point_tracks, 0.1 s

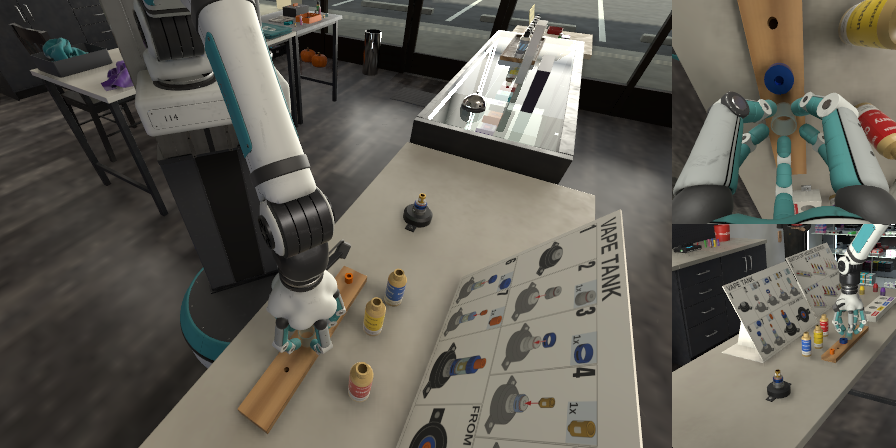R -50 178 541, -2 72 69, -2 69 -72, 38, tips 0 -27 146, 26 -9 147, 16 22 146, -16 22 147, -25 -8 146. Camera 1434, 1 -73 -69
0: (301.9, 286.9, 0.459)
1: (307.0, 313.3, 0.562)
2: (304.0, 345.1, 0.520)
3: (0.000, -0.027, 0.146)
4: (0.026, -0.009, 0.147)
5: (0.016, 0.022, 0.146)
6: (-0.016, 0.022, 0.147)
7: (-0.025, -0.008, 0.146)

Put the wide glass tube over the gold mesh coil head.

0: (301.5, 290.5, 0.466)
1: (306.8, 316.4, 0.569)
2: (303.9, 347.9, 0.527)
4: (0.026, -0.009, 0.146)
5: (0.016, 0.022, 0.147)
6: (-0.016, 0.022, 0.146)
